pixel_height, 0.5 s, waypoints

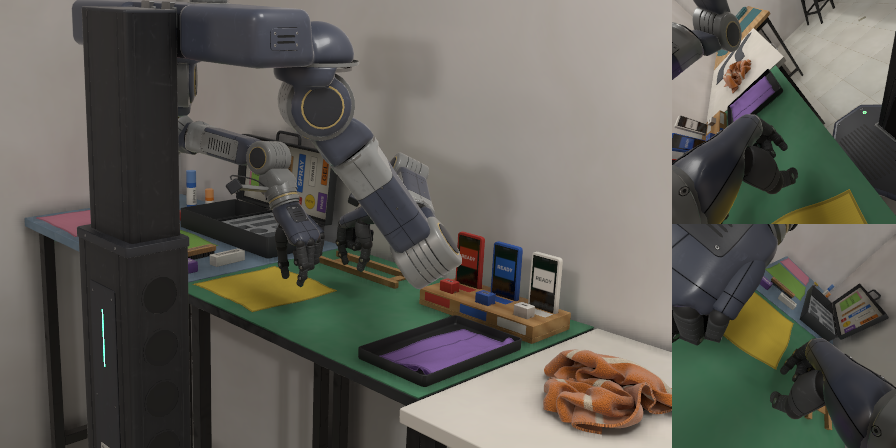R 48 544 1798, -4 100 4, -65 -6 75, 17, tips 15 24 124, 15 69 125, 6 43 74, -10 40 66, -21 39 60. L -70 544 1695, -4 100 6, -65 -7 76, 17, tips 15 -24 125, 15 -69 125, 6 -43 74, -10 -40 66, -21 -39 59. Base. Camera 628, 1 25 97, 100 -2 0

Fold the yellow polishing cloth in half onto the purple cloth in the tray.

R291250066495501495499t500500500i500500500m500500500r500500500l500500500 L231263064494502496501t500500500i500500500m500500500r500500500l500500500 B500500500
